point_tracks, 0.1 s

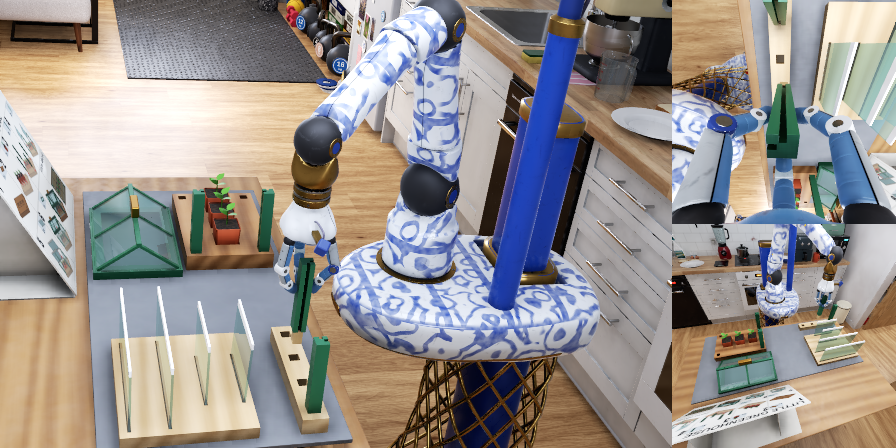R -57 95 1529, -12 88 46, -96 -22 18, 11, tips 0 -20 146, 15 10 146, -2 1 144. Base. Camera 1873, 12 -88 -46
0: (308.1, 216.1, 1.474)
1: (309.5, 282.9, 1.526)
2: (291.5, 278.6, 1.532)
3: (0.000, -0.020, 0.146)
4: (0.015, 0.010, 0.146)
5: (-0.002, 0.001, 0.144)
base: (0.000, 0.000, 0.000)

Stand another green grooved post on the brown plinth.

0: (293.7, 194.1, 1.515)
1: (292.9, 258.9, 1.569)
2: (281.5, 256.3, 1.573)
3: (0.000, -0.010, 0.142)
4: (0.006, 0.000, 0.141)
5: (0.002, -0.002, 0.141)
